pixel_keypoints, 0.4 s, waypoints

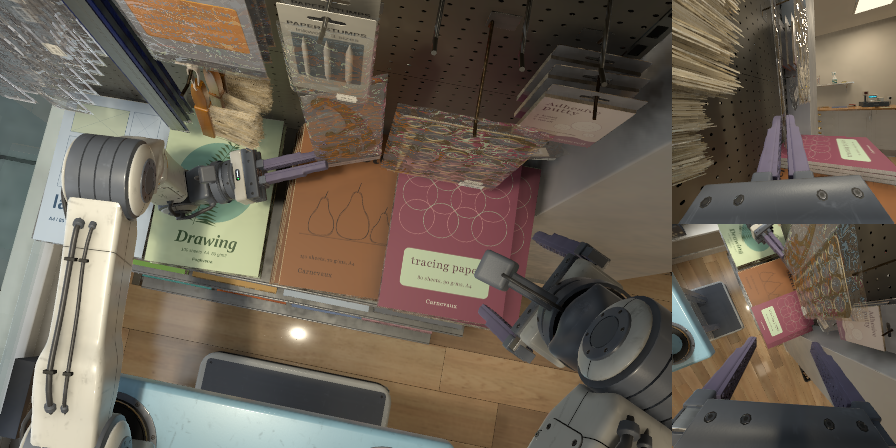R 180 54 637, -5 -13 99, 58 -81 -8, 80. L -26 -98 987, 96 -19 -23, 15 97 -18, 6. Camera 1212, 0 -16 -99

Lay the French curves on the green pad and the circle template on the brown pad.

R728627500 L376556443452554447453536453
